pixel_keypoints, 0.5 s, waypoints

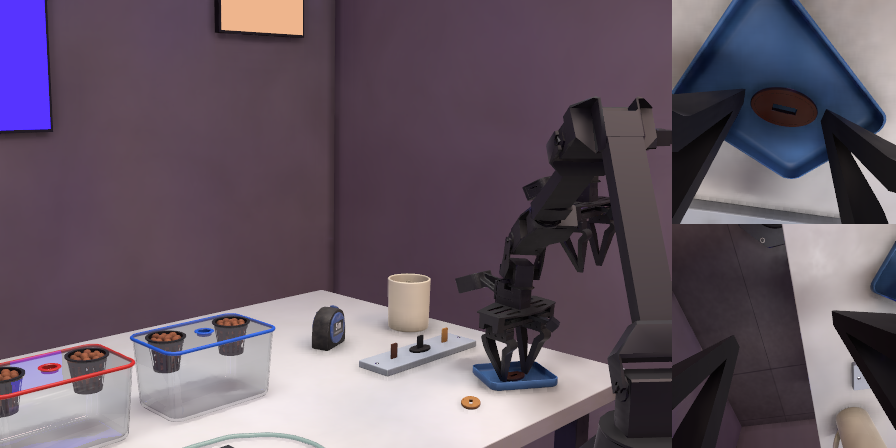R 421 63 1393, 4 99 14, -68 13 -72, 66. L 275 226 1294, -5 98 20, -73 10 -67, 54. Camera 446, 1 -99 -16

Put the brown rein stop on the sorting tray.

R749448500 L683549495662667496688654494
